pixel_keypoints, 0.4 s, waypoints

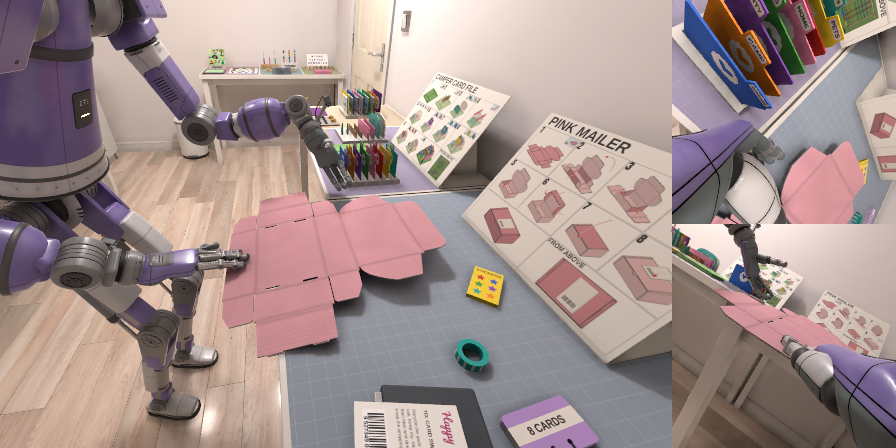R -282 128 673, 33 63 71, 87 -49 4, 29, tips 56 104 74, 26 141 100, 5 154 101, -18 145 97. L 8 -150 808, 30 59 -75, -40 -64 -66, 96, tips 15 12 123, 21 -101 126, 4 -105 126, -13 -106 121. Base. Camera 1214, 3 -83 -56

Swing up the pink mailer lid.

R333544507363596506380583506t500500500i500503496m500498502r500499502 L486398509499387511508445499t500500500i500496498m500500500r500499500 B500500500
